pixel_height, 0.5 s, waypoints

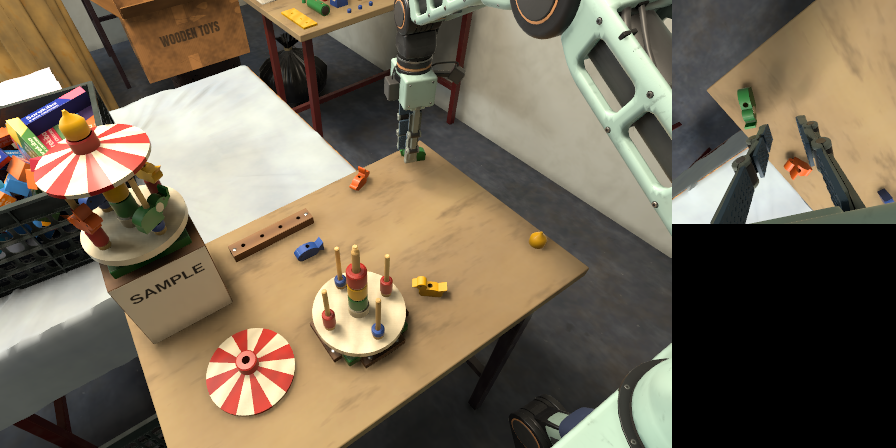R 113 572 721, -1 100 -1, 20 -1 -98, 38. Base. Camera 656, -5 75 66, 100 7 0

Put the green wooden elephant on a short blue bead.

R415132078501509499500
